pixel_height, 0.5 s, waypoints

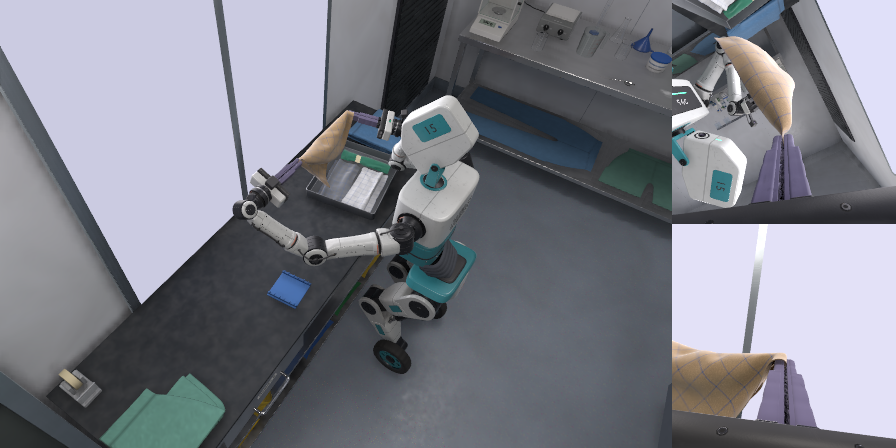R 123 1162 1477, -97 -13 19, 19 0 98, 2. L -70 1127 1160, 59 -2 81, -76 -34 55, 2. Base. Camera 1639, 4 78 62, 100 -6 0

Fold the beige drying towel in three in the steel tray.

R346109499489512474499 L298179405505495524498 B500500500
